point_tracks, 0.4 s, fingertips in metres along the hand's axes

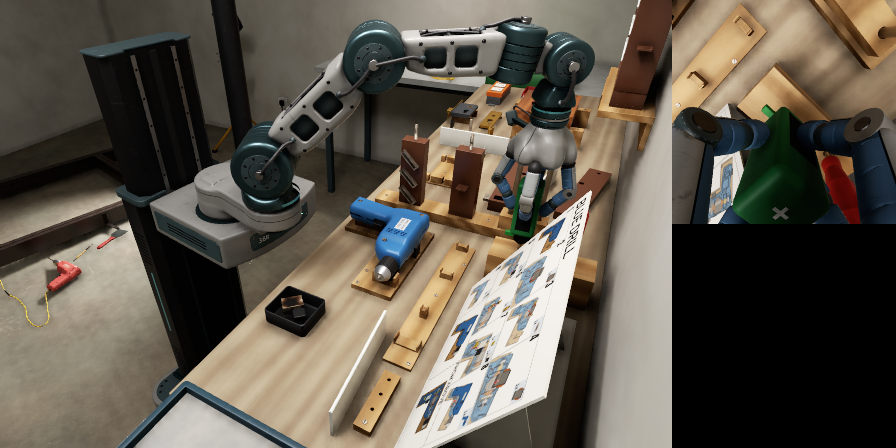R 357 -36 842, 3 83 56, 87 25 -43, 36, tips 0 -28 157, 27 0 157, 0 26 157, -28 0 157. Base. Camera 624, -3 -83 -55
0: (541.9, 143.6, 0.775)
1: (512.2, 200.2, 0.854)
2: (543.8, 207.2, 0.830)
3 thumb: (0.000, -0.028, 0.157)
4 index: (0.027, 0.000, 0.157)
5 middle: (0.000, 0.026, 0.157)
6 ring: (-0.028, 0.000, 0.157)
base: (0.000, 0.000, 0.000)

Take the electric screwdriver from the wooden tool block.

0: (542.3, 131.6, 0.764)
1: (517.6, 191.2, 0.839)
2: (540.5, 195.8, 0.822)
3 thumb: (0.000, 0.010, 0.130)
4 index: (-0.025, 0.000, 0.111)
5 middle: (0.000, -0.028, 0.109)
6 ring: (0.026, 0.000, 0.110)
